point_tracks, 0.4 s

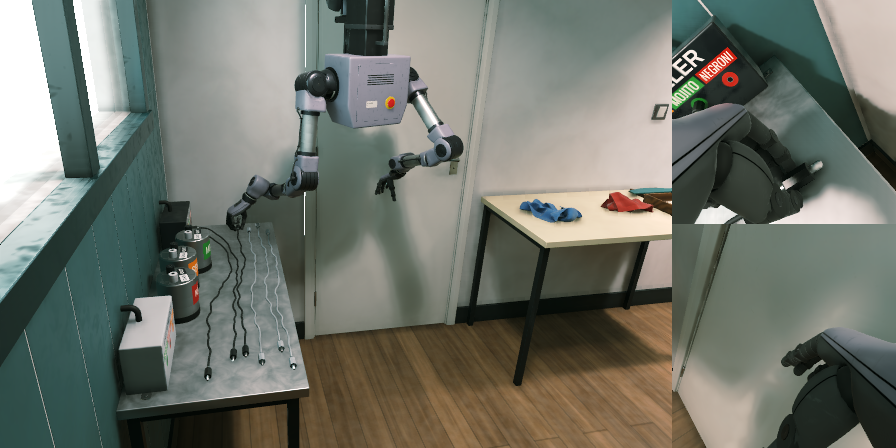R 243 -139 2401, -4 93 38, -60 -32 73, 96, tips 15 -12 123, 26 105 124, 5 106 125, -16 106 122, -40 102 103. L -438 14 2192, 1 91 40, 98 -9 18, 15, tips 15 -30 125, 22 -62 126, 5 -59 125, -11 -40 66, -27 -38 60. Base. Camera 878, 3 -92 -38
0: (386.9, 170.7, 2.355)
1: (393.1, 197.9, 2.358)
2: (377.0, 191.2, 2.443)
3: (0.015, -0.012, 0.123)
4: (0.026, 0.105, 0.124)
5: (0.005, 0.106, 0.125)
6: (-0.016, 0.106, 0.122)
7: (-0.040, 0.102, 0.103)
10: (234.3, 200.9, 2.144)
11: (240.8, 225.7, 2.196)
12: (232.7, 226.4, 2.189)
13: (0.015, -0.030, 0.125)
14: (0.022, -0.062, 0.126)
15: (0.005, -0.059, 0.125)
16: (-0.011, -0.040, 0.066)
17: (-0.027, -0.038, 0.060)
base: (0.000, 0.000, 0.000)

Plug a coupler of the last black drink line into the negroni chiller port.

0: (387.0, 170.7, 2.355)
1: (393.3, 197.8, 2.358)
2: (377.1, 191.1, 2.443)
10: (234.6, 201.4, 2.144)
11: (239.4, 226.3, 2.195)
12: (234.9, 226.8, 2.191)
13: (0.016, -0.041, 0.121)
14: (0.021, -0.058, 0.124)
15: (0.005, -0.053, 0.123)
16: (-0.011, -0.040, 0.065)
17: (-0.027, -0.038, 0.059)
